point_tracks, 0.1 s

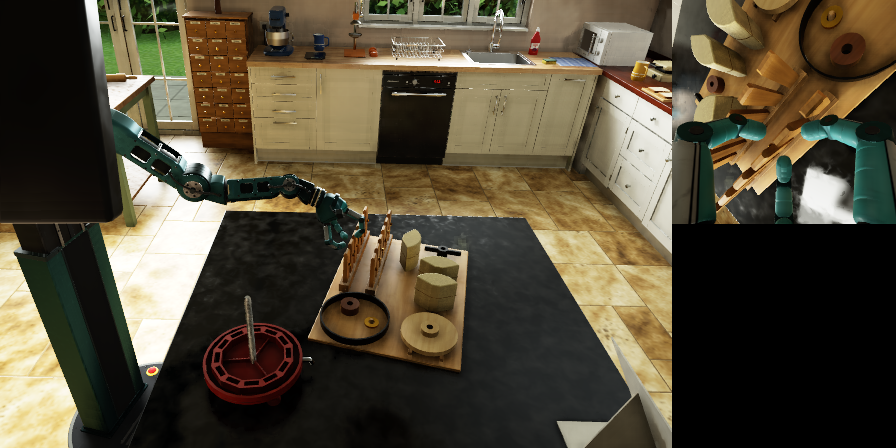R 41 51 1457, 49 81 33, -86 39 33, 44, tips 0 -30 137, 26 15 137, -26 15 137. Base. Camera 952, 2 -85 -53
0: (328.9, 207.4, 1.418)
1: (358.1, 236.2, 1.447)
2: (339.6, 244.2, 1.468)
3: (0.000, -0.030, 0.137)
4: (0.026, 0.015, 0.137)
5: (-0.026, 0.015, 0.137)
base: (0.000, 0.000, 0.000)

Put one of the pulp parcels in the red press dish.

0: (328.8, 209.2, 1.421)
1: (358.1, 237.9, 1.450)
2: (339.5, 245.9, 1.471)
